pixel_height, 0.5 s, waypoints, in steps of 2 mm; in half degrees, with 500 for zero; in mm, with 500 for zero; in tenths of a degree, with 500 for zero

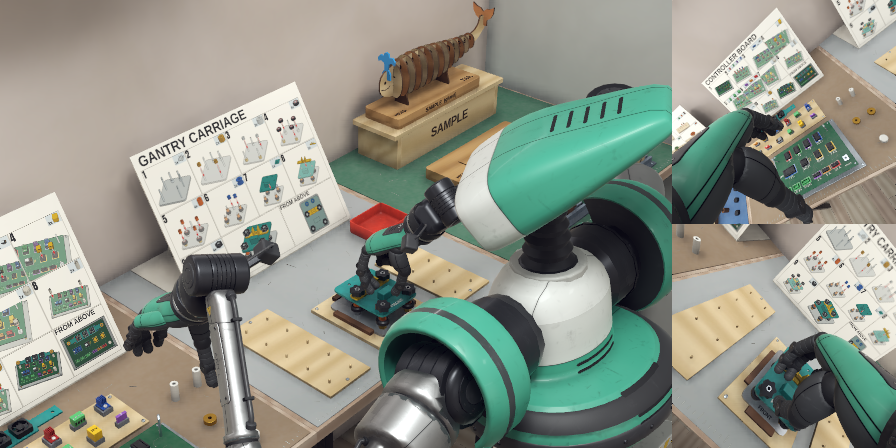R 70 1126 1575, 0 100 0, -88 0 48, 25, tips 9 28 123, 25 68 125, 6 67 125, -10 41 59, -22 40 54. L -216 949 1169, 0 100 0, 73 0 -68, 96, tips 15 12 123, 21 -106 124, 4 -106 125, -13 -107 122, -28 -104 102. Base. Camera 2065, -1 53 85, 100 1 0

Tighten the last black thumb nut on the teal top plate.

R402243507500474500519t505490502i499508501m500509501r500499507l500499503 L181358558 B500500500
